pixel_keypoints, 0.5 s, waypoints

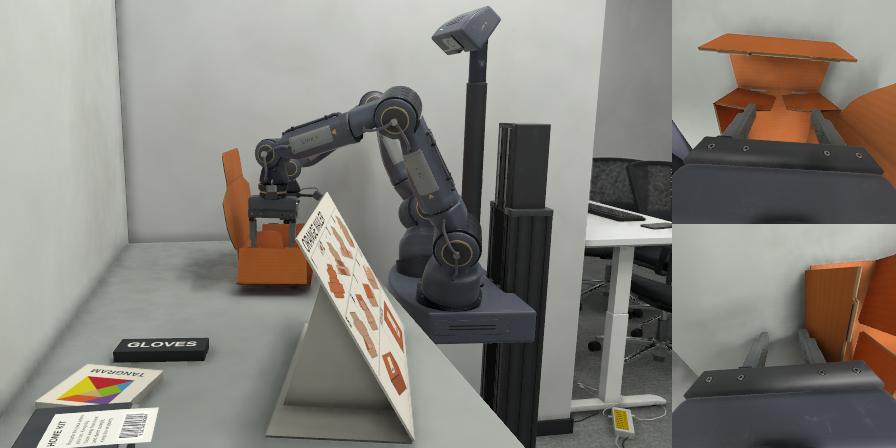R -141 58 1831, -1 100 6, -1 6 -100, 44. L -152 54 1462, -3 98 19, -100 -3 3, 79. Base. Camera 422, 1 -98 -19

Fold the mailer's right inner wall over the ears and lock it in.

R453451497452514475451503471 L437466501415539502459540501 B500500500
